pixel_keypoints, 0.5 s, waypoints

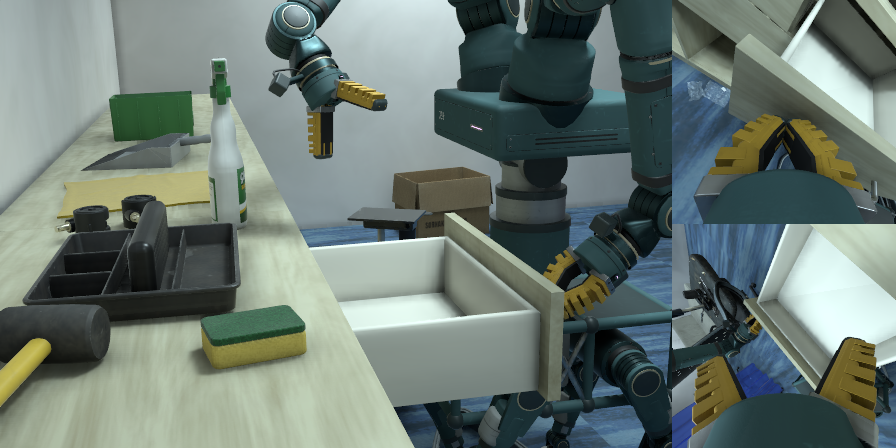R 25 -135 1194, 49 85 -21, -64 51 57, 87. L 305 106 1101, -76 66 1, -45 -52 73, 0. Camera 485, -4 -97 -25

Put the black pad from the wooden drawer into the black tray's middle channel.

R476271500539335500493396500 L702538483633616483641629483
